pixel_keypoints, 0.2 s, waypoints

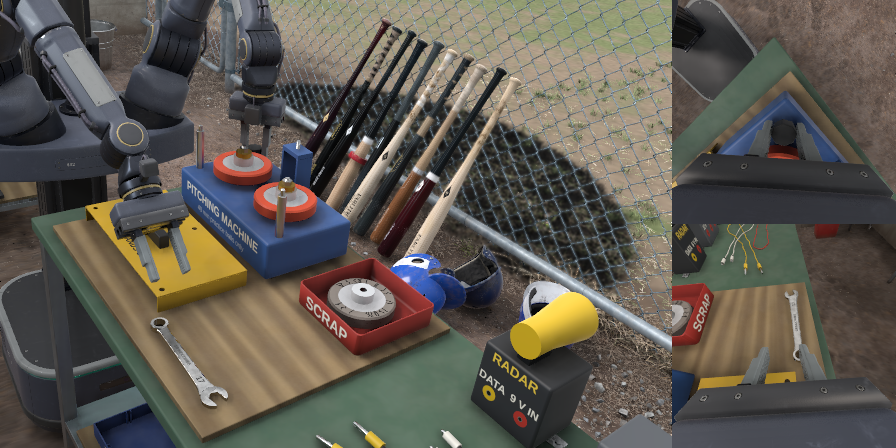R -267 73 1088, 37 92 -16, -80 22 -56, 42. L -176 -159 1475, -12 86 50, 98 18 -8, 33. Base. Camera 736, 11 -86 -50

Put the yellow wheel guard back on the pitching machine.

R302442540345531541307546539 L422311501423391501414388499 B500500500
